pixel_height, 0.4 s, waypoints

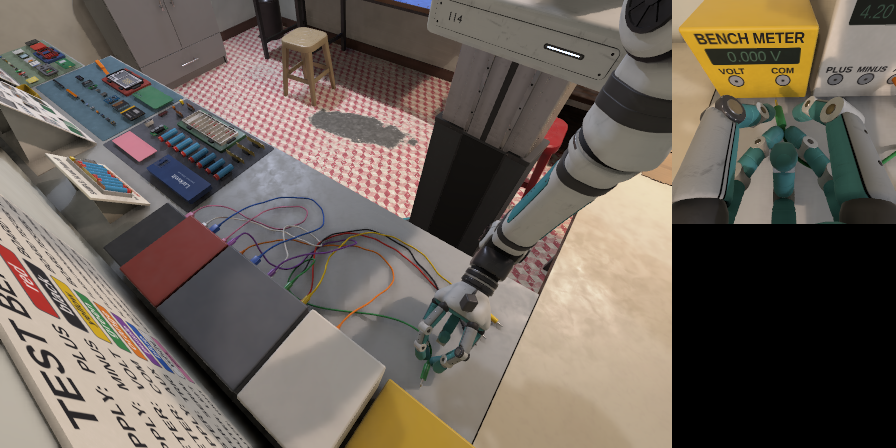R 158 618 150, -56 47 -68, -21 72 66, 23, tips 0 -29 147, 27 -9 146, 5 7 146, 12 -17 93, -8 -3 146. Base. Camera 669, -2 80 60, 100 3 0

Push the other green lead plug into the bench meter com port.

R423369050499511500498t500500500i500500500m498498499r500500500l503501498 B500500500
